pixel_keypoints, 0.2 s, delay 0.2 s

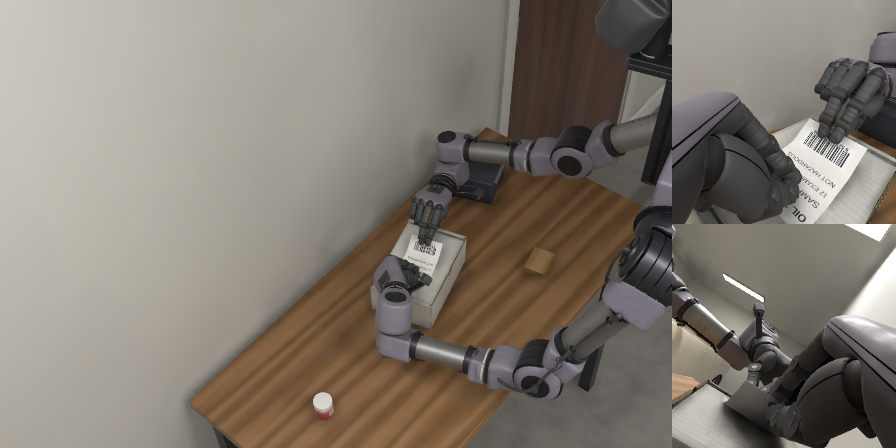R 207 37 2050, -30 95 -8, -28 -17 -94, 0, tips 15 39 123, 21 50 125, 5 50 125, -12 43 56, -28 40 51. L 175 106 2012, 57 5 82, 59 67 -45, 0, tips 14 -40 123, 21 -50 125, 5 -49 124, -12 -42 61, -27 -39 55. Base. Camera 1702, -8 -65 -75

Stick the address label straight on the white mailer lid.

R604448500590523500588522500t501510497i499493497m500495498r500500500l500500500 L549568501579575501574565501t500497500i500498500m500500500r500500500l500500499 B500500500
